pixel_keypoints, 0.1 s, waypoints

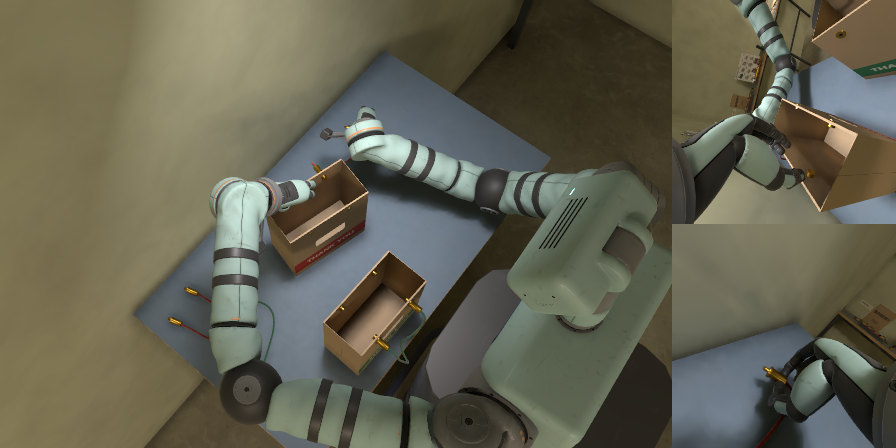R 46 -210 1477, -21 25 94, 36 -88 32, 2, tips 15 28 90, 15 47 92, 5 37 55. L -81 -46 1209, -12 7 99, -91 39 -13, 32, tips 13 -17 105, 17 -62 106, 4 -61 105. Base. Camera 1310, 0 -39 -92

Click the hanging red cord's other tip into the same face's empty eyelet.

R527318493513356494514347492t501507497i501493496m500500499 L459453503440473502469456503t500501500i500500500m500500500 B500500500
